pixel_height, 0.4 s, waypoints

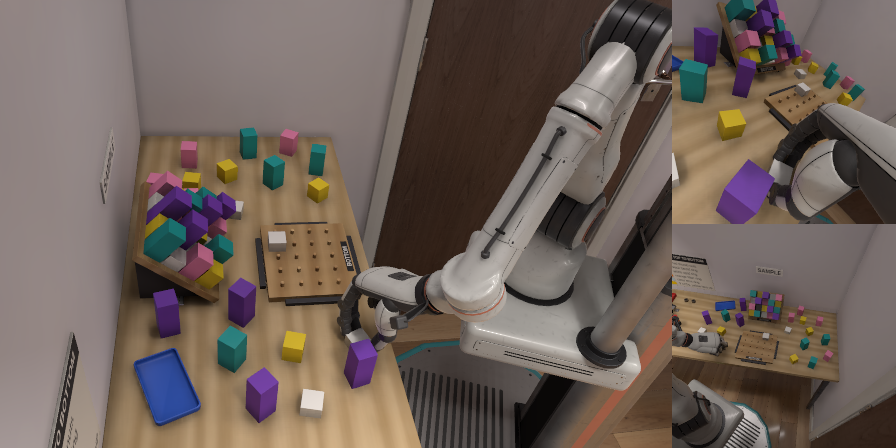R 149 863 681, -16 98 -6, -54 -4 84, 30, tips 21 39 176, 33 91 178, 9 91 177, -14 57 89, -30 56 80. Base. Camera 892, 8 66 75, 99 -12 0

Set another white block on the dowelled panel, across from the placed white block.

R362320071500500500485t503531490i498483495m499485494r500501493l500502494 B500500500
